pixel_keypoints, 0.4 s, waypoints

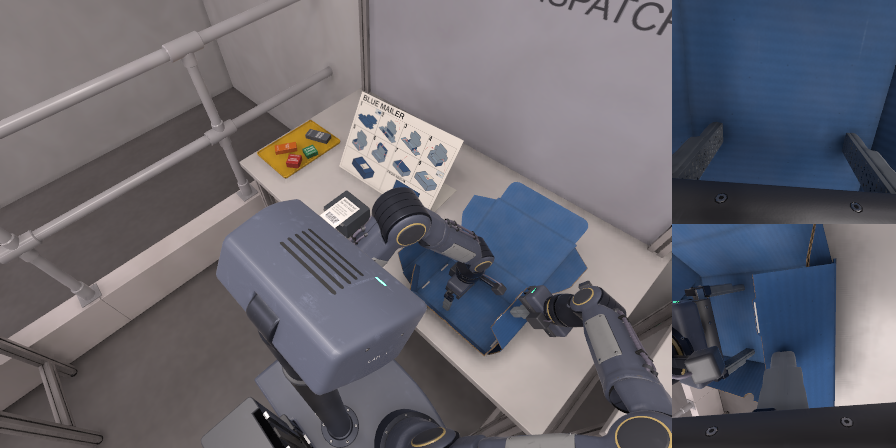R 455 221 907, -22 25 94, 62 78 -6, 0. L 368 206 1074, 10 59 80, -75 57 -33, 110. Base. Camera 1831, -9 -59 -80

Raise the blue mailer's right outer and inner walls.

R701623542660612535666624539 L629575506606627504635583507 B500500500
